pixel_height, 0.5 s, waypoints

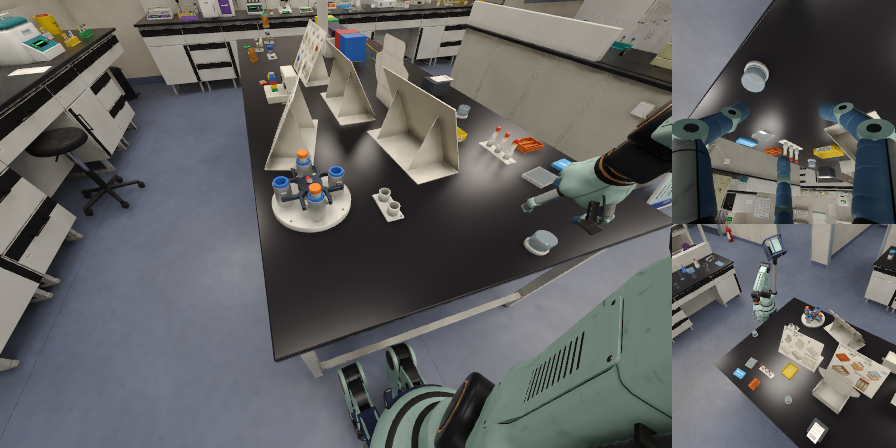R 488 356 353, 25 89 38, -60 -17 78, 87, tips 0 -52 147, 44 26 146, -44 25 147. Base. Head -17 50. Camera 553, 0 77 64, 100 0 0

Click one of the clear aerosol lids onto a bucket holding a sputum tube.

R554203197500500500501t500499500i501500500m499501500 B507491503
